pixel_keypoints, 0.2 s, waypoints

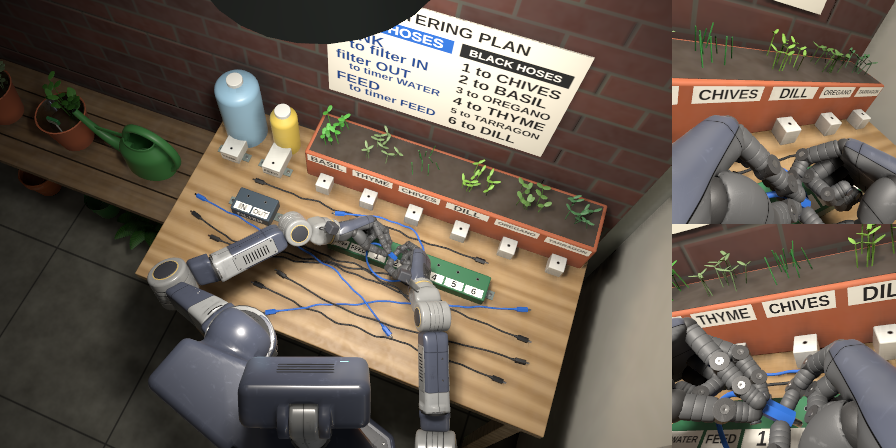R 138 82 1528, -62 -12 78, 57 -75 34, 2, tips 19 34 106, 19 56 108, 7 45 62, -10 43 56, -22 42 51. L 122 62 1504, 70 66 28, -58 75 -32, 0, tips 14 -38 124, 22 -45 124, 7 -56 127, -9 -40 60, -21 -39 54. Base. Camera 2372, -2 -42 -91

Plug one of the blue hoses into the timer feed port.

R589560500553551501555543499t501505498i502494496m500499501r500500500l501500500 L515488500546542500551533500t502492498i501497500m500507496r500500499l500500499 B500500500
